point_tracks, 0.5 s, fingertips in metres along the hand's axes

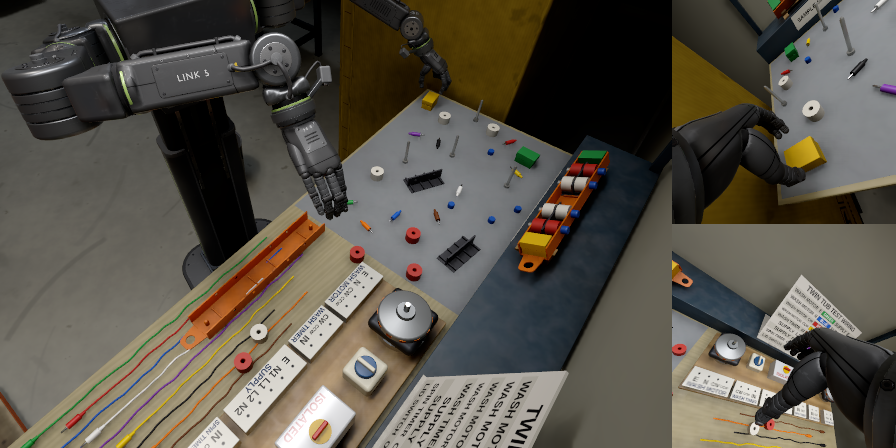R -20 -57 683, -1 61 79, 57 65 -49, 81, tips 13 -10 103, 18 89 104, 3 90 105, -11 90 102, -24 88 86. L 305 -435 1369, -1 61 79, -91 -33 25, 52, tips 13 -8 105, 20 -72 106, 5 -72 105, -8 -34 56, -18 -33 50. Base. Camera 1748, 1 -61 -79
0: (321.3, 127.7, 0.588)
1: (305.3, 168.3, 0.708)
2: (340.8, 207.1, 0.658)
3 thumb: (0.013, -0.010, 0.103)
4 index: (0.018, 0.089, 0.104)
5 middle: (0.003, 0.090, 0.105)
6 ring: (-0.011, 0.090, 0.102)
7 little: (-0.024, 0.088, 0.086)
10: (438.3, 51.4, 1.274)
11: (420.1, 83.6, 1.378)
12: (441.8, 89.2, 1.361)
13 thumb: (0.013, -0.008, 0.105)
14 index: (0.020, -0.072, 0.106)
15 middle: (0.005, -0.072, 0.105)
16 ring: (-0.008, -0.034, 0.056)
17 little: (-0.018, -0.033, 0.050)
base: (0.000, 0.000, 0.000)

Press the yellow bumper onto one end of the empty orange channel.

0: (320.9, 127.6, 0.588)
1: (305.1, 168.3, 0.708)
2: (340.5, 207.1, 0.658)
10: (438.1, 52.2, 1.277)
11: (419.9, 84.1, 1.381)
12: (441.5, 89.9, 1.363)
13 thumb: (0.013, -0.007, 0.105)
14 index: (0.020, -0.071, 0.106)
16 ring: (-0.009, -0.034, 0.056)
17 little: (-0.017, -0.033, 0.050)
